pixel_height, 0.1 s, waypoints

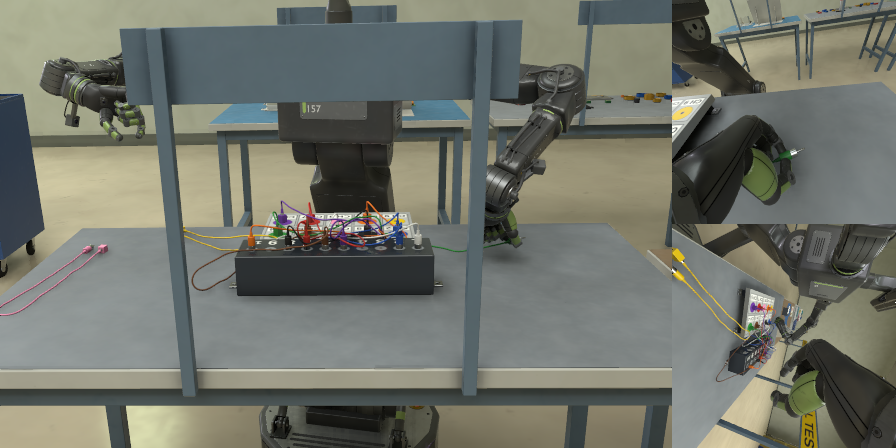R -438 259 1433, 40 51 -76, 89 -1 46, 13, tips 15 27 124, 15 66 125, 6 43 74, -10 40 66, -22 39 59. L 360 503 1382, 45 88 13, 29 -1 -96, 0, tips 19 -35 106, 19 -56 108, 6 -44 64, -10 -41 57, -21 -41 52. Base. Camera 530, -1 31 95, 100 2 0

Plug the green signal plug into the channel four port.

R128134271500500501499t500500500i500500500m500500500r500500500l500500500 L502212102492500525500t501485490i505520487m500499497r499499497l500500499 B500500500
